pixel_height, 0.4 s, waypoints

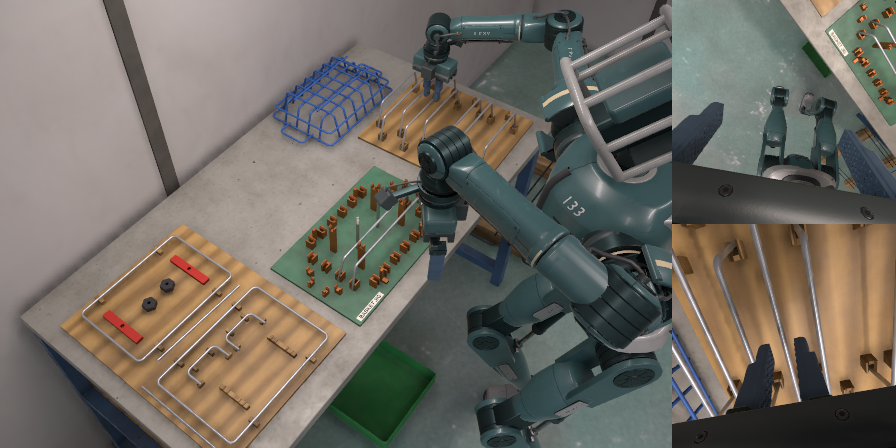R 234 1180 1457, 0 100 0, 80 0 -60, 21. L 135 861 676, 0 100 0, 3 0 100, 110. Base. Camera 1290, -2 77 64, 100 3 0

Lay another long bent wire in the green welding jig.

R430099085500499500500 L431243429 B500500500
